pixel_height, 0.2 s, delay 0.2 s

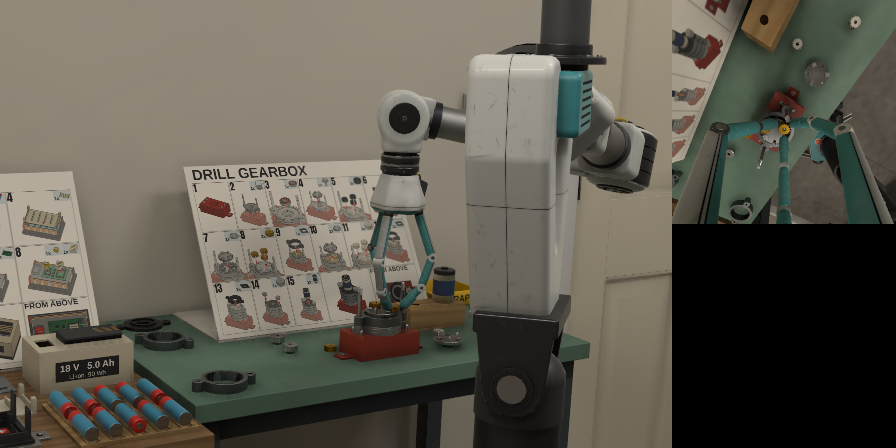R 105 416 1656, 0 100 0, 53 1 -85, 22, tips 0 -17 199, 15 8 199, -16 9 199. Base. Camera 500, 1 18 98, 100 -4 0

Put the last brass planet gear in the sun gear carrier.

R392287105500499500501t500500500i501501500m500500500
